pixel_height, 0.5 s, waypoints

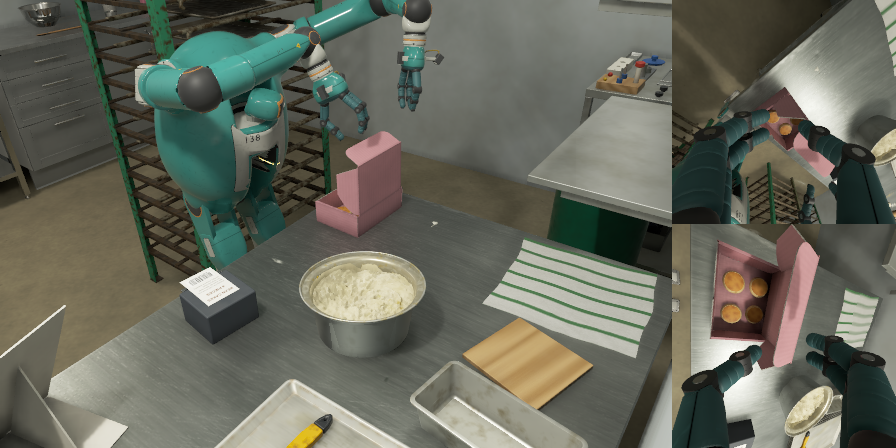R 15 524 1286, 42 89 -17, 82 -45 -34, 49, tips 0 -33 145, 12 32 146, -12 33 147. L 177 508 1419, -7 97 -21, 20 -19 -96, 31, tips 0 25 146, 12 -24 147, -12 -24 147. Base. Camera 790, -2 53 85, 100 4 0

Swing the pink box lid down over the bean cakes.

R345143263517454529501t500500500i500500500m500501500 L402111267500500500499t500500500i500501500m500501500 B500500500
